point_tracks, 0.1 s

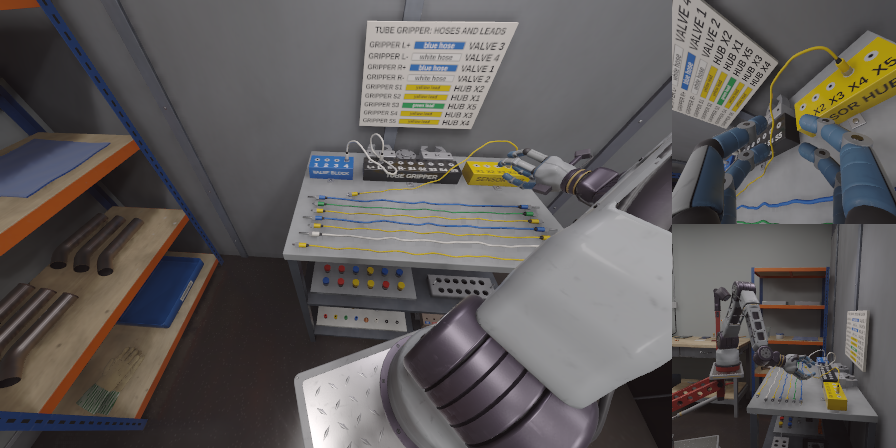R 518 -172 665, -30 -45 84, 66 54 52, 34, tips 18 -25 147, 18 25 146, -18 25 147, -18 -25 147. Camera 500, 0 -68 -74
0: (555.2, 175.9, 0.564)
1: (507.2, 158.7, 0.651)
2: (511.7, 171.1, 0.679)
3: (0.018, -0.025, 0.147)
4: (0.018, 0.025, 0.146)
5: (-0.018, 0.025, 0.147)
6: (-0.018, -0.025, 0.147)

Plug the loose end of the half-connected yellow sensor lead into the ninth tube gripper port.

0: (545.2, 163.9, 0.553)
1: (492.2, 155.7, 0.645)
2: (495.6, 171.4, 0.670)
3: (0.018, -0.026, 0.146)
